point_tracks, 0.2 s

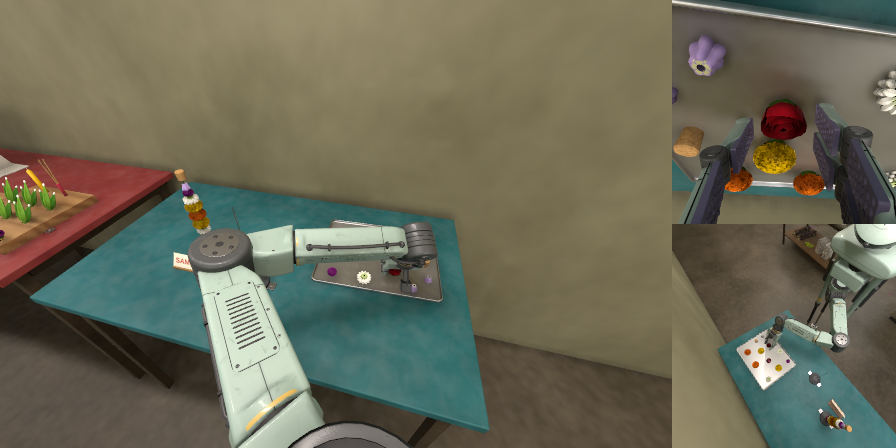R 174 125 740, 4 36 93, -100 -5 6, 51. Base. Head 8 39. Camera 601, 0 -77 -63
0: (403.2, 256.2, 0.627)
1: (406.9, 266.6, 0.737)
2: (382.2, 265.2, 0.742)
base: (0.000, 0.000, 0.000)
head: (0.133, 0.685)

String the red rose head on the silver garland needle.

0: (402.8, 257.7, 0.631)
1: (406.6, 267.7, 0.740)
2: (381.9, 266.3, 0.745)
head: (0.134, 0.685)
